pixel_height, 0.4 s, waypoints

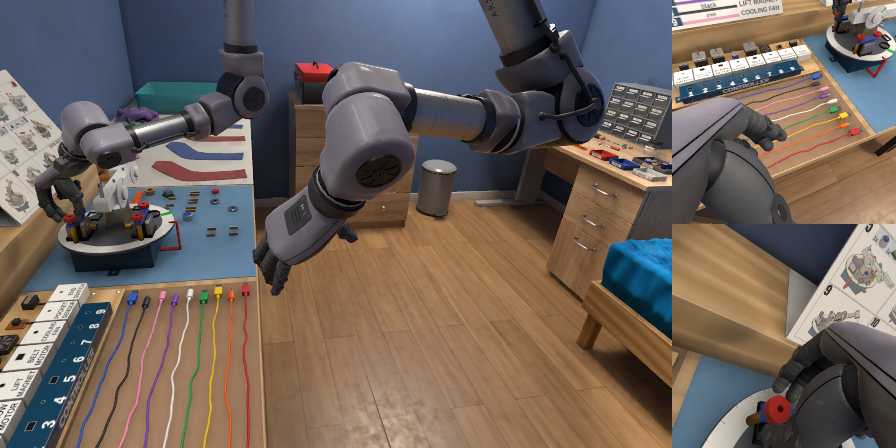R -556 425 798, 7 100 4, -98 6 16, 29, tips 15 25 124, 22 69 125, 5 69 125, -11 40 66, -27 38 59. L -21 300 497, 22 81 55, 94 -32 9, 96, tips 15 12 123, 26 -105 124, 5 -106 125, -16 -106 122, -40 -102 103. Base. Camera 568, 2 46 89, 100 -5 0

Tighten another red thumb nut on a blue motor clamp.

R068214143488399498500t500500500i500500500m500500500r500500500l500500499 L309247269
